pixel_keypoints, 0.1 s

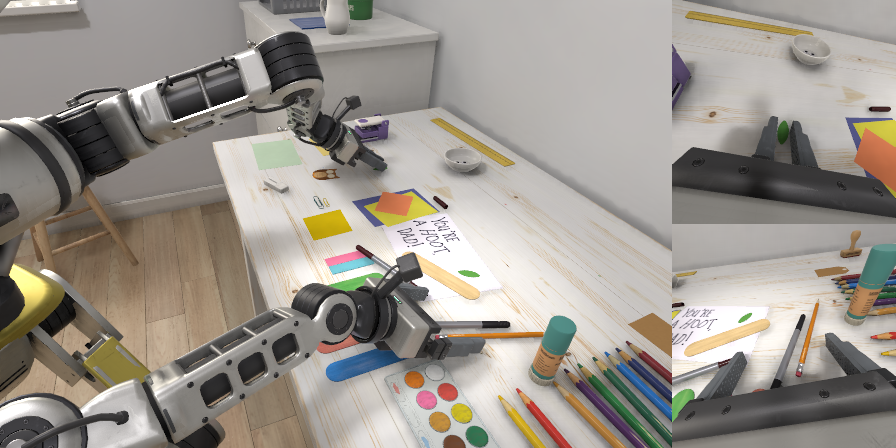R 156 133 616, 82 15 56, 45 44 -78, 110. L 101 -143 1009, 80 38 46, 18 57 -80, 19. Camera 488, -1 -81 -58

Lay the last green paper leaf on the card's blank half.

R544636502579601504640686498 L501377504
